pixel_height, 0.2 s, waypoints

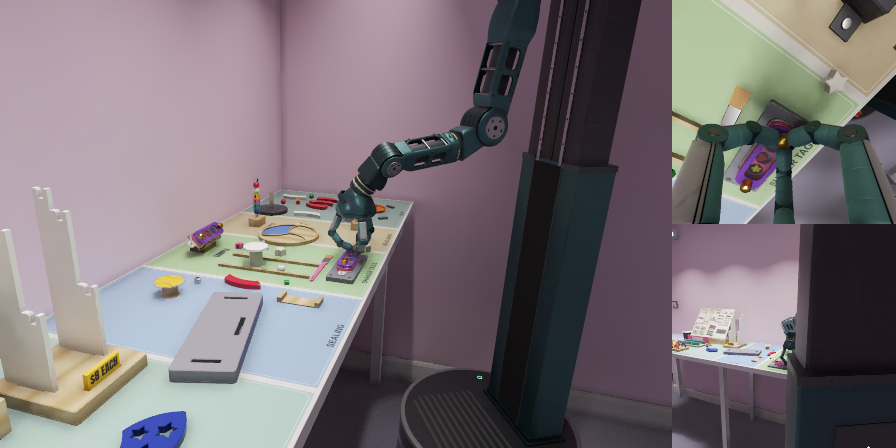R 57 400 1062, 1 100 0, 98 -1 -22, 11, tips 0 -15 136, 12 7 136, -11 6 136. Base. Camera 428, 1 30 95, 100 -3 0

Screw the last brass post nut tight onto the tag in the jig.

R354250028500549500489t500503499i497498498m502499498 B500500500
